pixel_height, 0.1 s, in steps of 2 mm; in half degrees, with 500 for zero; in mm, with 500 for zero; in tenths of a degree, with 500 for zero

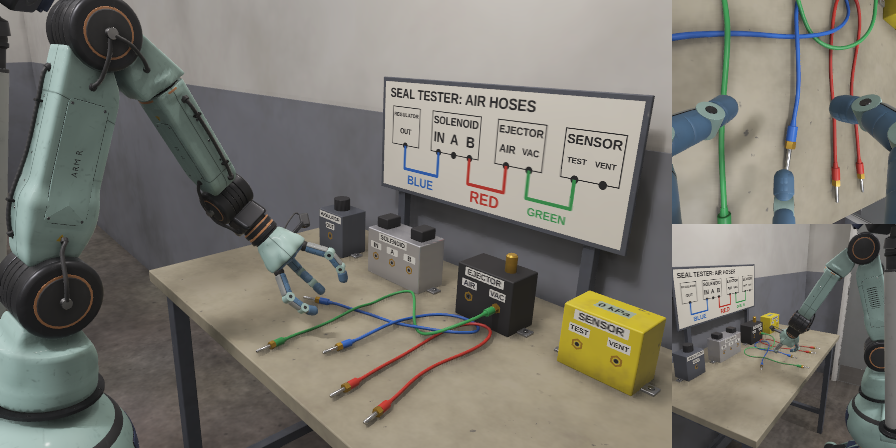R -25 451 941, 70 71 -9, 22 -33 -92, 76, tips 0 -46 147, 39 23 147, -40 23 146. Base. Camera 1388, 0 32 95, 100 0 0

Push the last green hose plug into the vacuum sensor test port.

R317291468500519501501t500501500i500500500m500500500
